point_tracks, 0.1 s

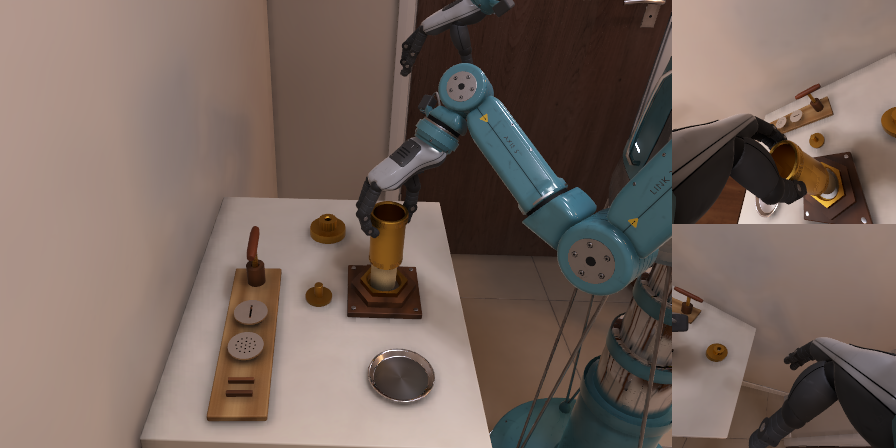R 179 -263 1006, -1 81 58, -90 -26 35, 96, tips 15 -13 123, 21 106 124, 4 106 125. L 81 -4 880, -1 81 58, 88 -27 40, 46, tips 15 -15 124, 25 -77 126, 7 -77 125. Base. Camera 657, 1 -81 -58
0: (444.9, 2.3, 0.937)
1: (469.0, 78.9, 0.986)
2: (405.5, 67.7, 1.027)
3: (0.015, -0.013, 0.123)
4: (0.021, 0.106, 0.124)
5: (0.004, 0.106, 0.125)
10: (393.1, 150.8, 0.810)
11: (405.4, 214.4, 0.893)
12: (369.1, 226.0, 0.866)
13: (0.015, -0.015, 0.124)
14: (0.025, -0.077, 0.126)
15: (0.007, -0.077, 0.125)
base: (0.000, 0.000, 0.000)

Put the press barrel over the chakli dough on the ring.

0: (445.0, 2.3, 0.937)
1: (469.1, 78.9, 0.986)
2: (405.6, 67.7, 1.027)
3: (0.015, -0.012, 0.123)
10: (392.4, 166.7, 0.825)
11: (400.7, 229.0, 0.905)
12: (373.1, 238.2, 0.885)
13: (0.017, -0.043, 0.118)
14: (0.023, -0.064, 0.123)
15: (0.006, -0.063, 0.122)
